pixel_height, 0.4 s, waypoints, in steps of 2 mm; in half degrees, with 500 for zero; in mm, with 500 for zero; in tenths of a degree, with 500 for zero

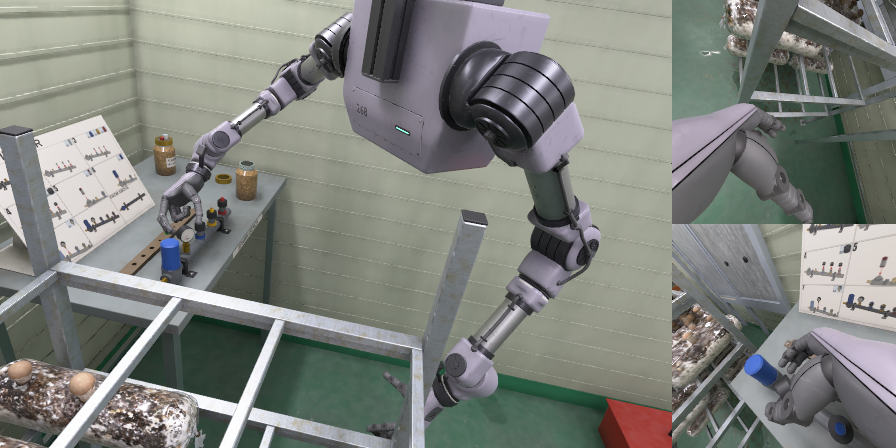R -305 546 910, 40 59 -70, -91 31 -27, 52, tips 15 13 124, 24 80 125, 5 80 125, -11 40 66, -27 38 59. L 205 788 636, -68 44 58, 22 -64 74, 96, tips 15 12 123, 26 -105 124, 5 -106 125, -16 -106 122, -40 -102 103. Base. Camera 1546, 6 48 88, 99 -13 0

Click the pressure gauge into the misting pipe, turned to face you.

R183223501544535506501t500500500i500500500m500500500r500500500l500500500 L380402379i500500500m500500500 B500500500
